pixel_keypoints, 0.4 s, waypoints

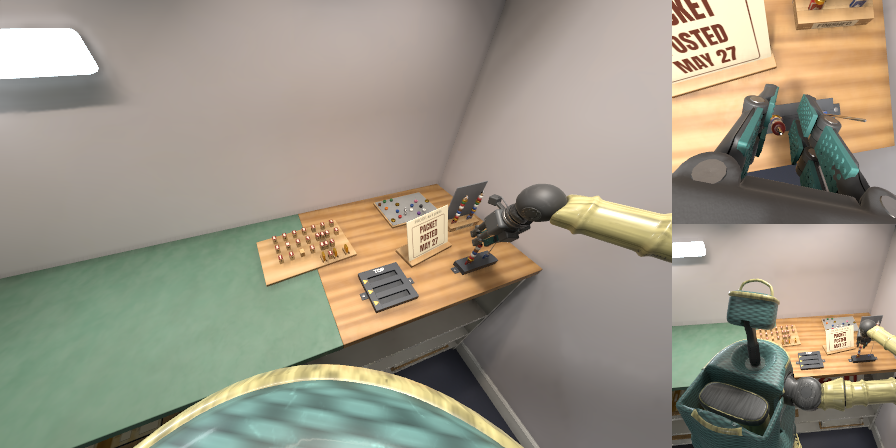R 471 43 723, 2 40 92, 100 5 -5, 24. Base. Camera 669, 0 -73 -68

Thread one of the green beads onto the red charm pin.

R677460438642489448657490448 B500500500
